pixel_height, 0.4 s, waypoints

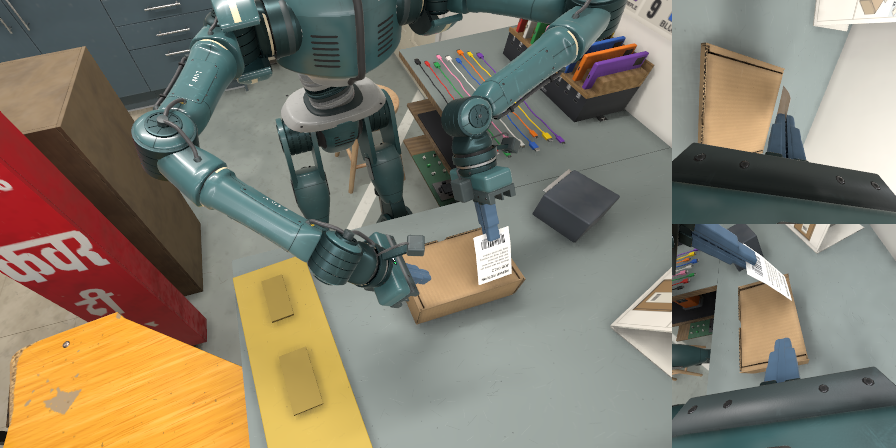R 109 578 294, 68 70 20, 27 0 -96, 0. L 237 549 362, 26 79 -56, 26 -61 -75, 0. Base. Camera 724, -6 81 58, 100 7 0

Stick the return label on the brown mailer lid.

R421275147500500500501 L468238174499506500505 B500500500
